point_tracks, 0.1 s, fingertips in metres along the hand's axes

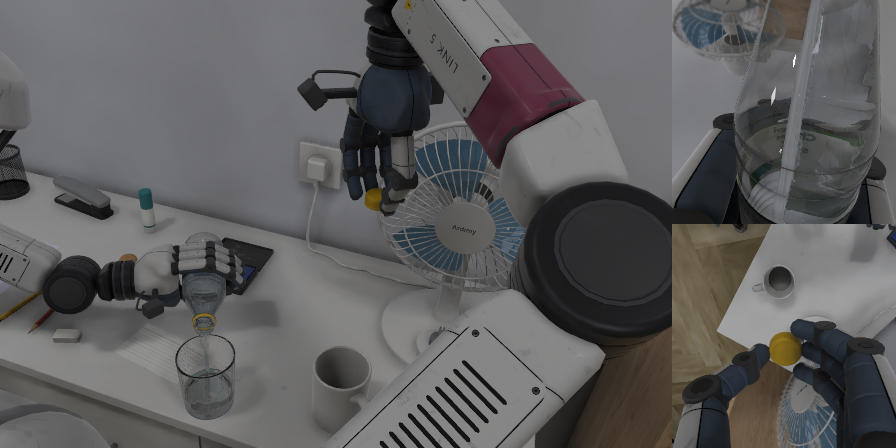R 50 -37 622, -6 84 54, -34 -52 78, 26, tips 0 -21 145, 23 15 145, 0 23 147, -23 15 145. L -156 74 860, 98 -6 20, -5 87 50, 0, tips 0 16 141, 23 4 143, 0 2 145, -23 4 144. Camera 660, 6 -84 -54
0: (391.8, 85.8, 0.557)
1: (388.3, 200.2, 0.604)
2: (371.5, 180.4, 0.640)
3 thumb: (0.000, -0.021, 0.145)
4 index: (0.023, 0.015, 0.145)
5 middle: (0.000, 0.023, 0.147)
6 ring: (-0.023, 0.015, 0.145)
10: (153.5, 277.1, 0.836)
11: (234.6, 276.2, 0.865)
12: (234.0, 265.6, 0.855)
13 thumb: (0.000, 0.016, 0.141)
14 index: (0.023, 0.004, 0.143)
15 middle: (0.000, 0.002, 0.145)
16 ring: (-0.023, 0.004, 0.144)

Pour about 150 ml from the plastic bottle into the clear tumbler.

0: (391.8, 85.6, 0.557)
1: (385.5, 196.8, 0.609)
2: (373.9, 183.2, 0.634)
3 thumb: (0.000, -0.015, 0.143)
4 index: (0.023, 0.016, 0.145)
5 middle: (0.000, 0.011, 0.144)
10: (153.2, 275.7, 0.835)
11: (234.4, 275.4, 0.864)
12: (234.0, 264.9, 0.854)
13 thumb: (0.000, 0.006, 0.138)
14 index: (0.023, 0.009, 0.142)
15 middle: (0.000, 0.009, 0.142)
16 ring: (-0.023, 0.009, 0.142)
